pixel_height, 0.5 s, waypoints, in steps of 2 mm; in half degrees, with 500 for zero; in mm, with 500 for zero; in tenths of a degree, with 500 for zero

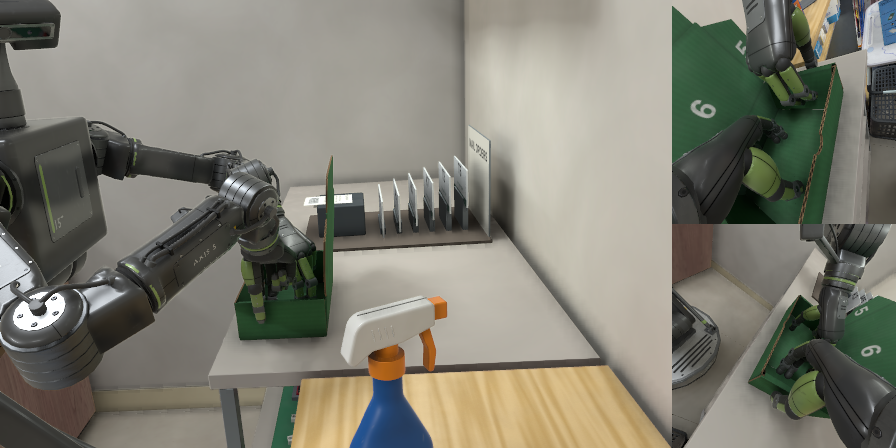R -144 406 888, -1 100 -9, 7 9 99, 26, tips 15 26 124, 23 66 125, 6 68 124, -10 40 63, -21 40 57. L -116 435 1010, 0 100 0, -67 0 74, 69, tips 17 -7 125, 24 -90 125, 7 -91 125, -10 -41 64, -22 -40 58. Base. Camera 1272, -2 29 96, 100 7 0

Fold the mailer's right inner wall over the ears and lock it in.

R263313431525500498481t500505500i500497500m500496500r500500500l501500500 L287301411500500500501t498503500i500500500m500502500l500500500 B500500500
